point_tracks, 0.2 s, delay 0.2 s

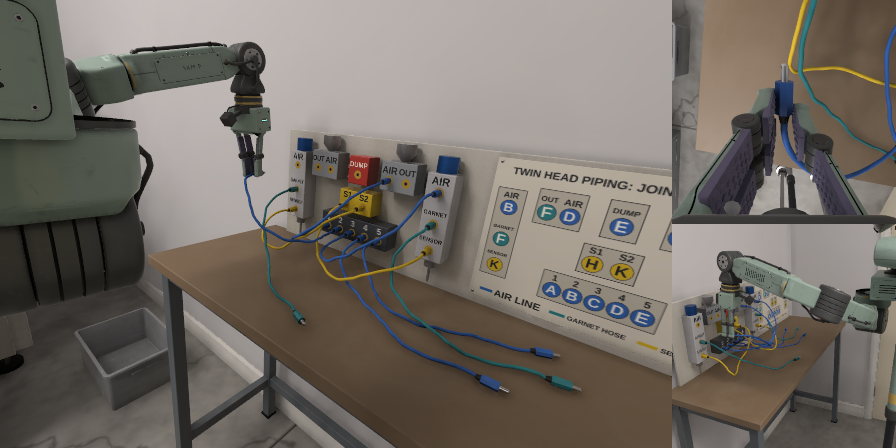R -206 -139 809, -2 92 40, 89 20 -40, 13. Base. Camera 353, 8 -95 -29
0: (249.1, 118.2, 0.761)
1: (248.0, 167.2, 0.816)
2: (258.4, 168.9, 0.802)
base: (0.000, 0.000, 0.000)

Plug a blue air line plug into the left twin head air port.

0: (270.2, 111.4, 0.803)
1: (271.4, 158.8, 0.855)
2: (276.6, 159.8, 0.844)
